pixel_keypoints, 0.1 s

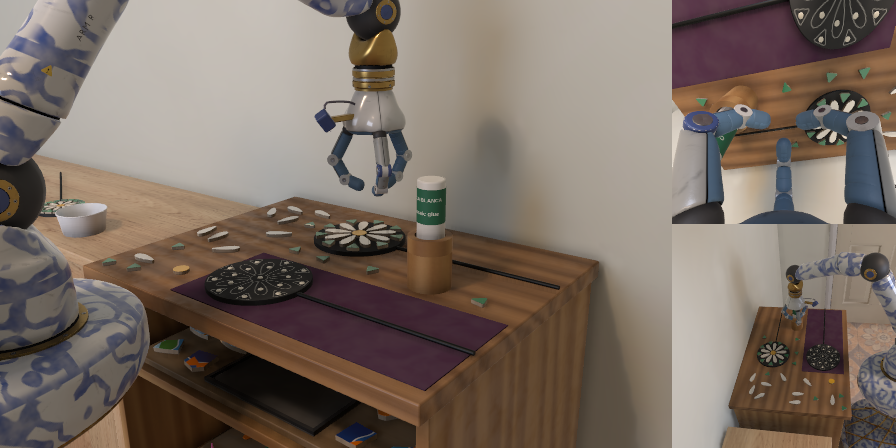R 56 -49 987, 2 95 31, -16 -30 94, 31, tips 0 -25 133, 20 11 133, -20 11 133. Base. Camera 391, -3 -95 -31

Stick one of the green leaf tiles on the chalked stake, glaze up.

R535384519540508521532494516t500503500i499499500m501499500 B500500500
